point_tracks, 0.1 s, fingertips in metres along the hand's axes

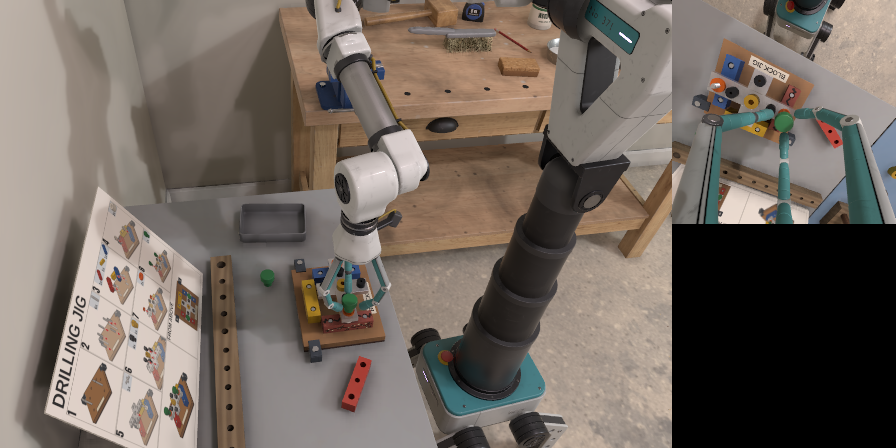R 26 141 1040, -5 70 71, 11 72 -69, 36, tips 0 -25 199, 21 12 199, -21 12 199. Camera 944, 5 -70 -72
0: (353.9, 256.4, 0.955)
1: (347.1, 286.7, 1.060)
2: (351.1, 311.1, 1.021)
3 thumb: (0.000, -0.025, 0.199)
4 index: (0.021, 0.012, 0.199)
5 middle: (-0.021, 0.012, 0.199)

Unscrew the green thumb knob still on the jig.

0: (353.6, 256.4, 0.954)
1: (355.8, 288.6, 1.058)
2: (341.5, 309.4, 1.022)
4 index: (0.022, 0.012, 0.199)
5 middle: (-0.020, 0.012, 0.199)
